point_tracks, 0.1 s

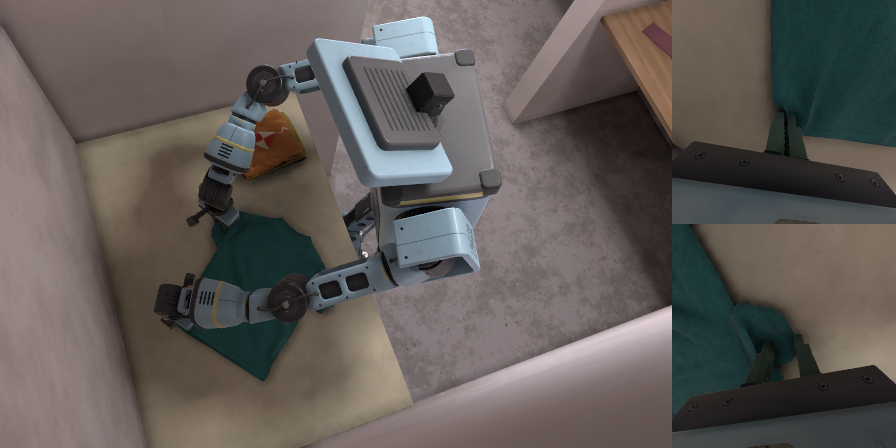R -339 -5 1748, -11 38 92, -80 -58 15, 29. L -424 262 1630, -10 36 93, 82 55 -12, 3. Base. Camera 1670, 11 -36 -93
0: (217.3, 204.8, 1.638)
1: (226.8, 226.0, 1.744)
2: (214.1, 216.4, 1.752)
10: (174.8, 308.2, 1.518)
11: (184.5, 320.4, 1.628)
12: (178.0, 315.7, 1.631)
base: (0.000, 0.000, 0.000)

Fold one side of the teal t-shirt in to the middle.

0: (218.3, 205.6, 1.640)
1: (226.3, 225.5, 1.748)
2: (216.3, 217.9, 1.754)
10: (174.7, 308.3, 1.519)
11: (184.1, 320.3, 1.629)
12: (178.2, 316.1, 1.631)
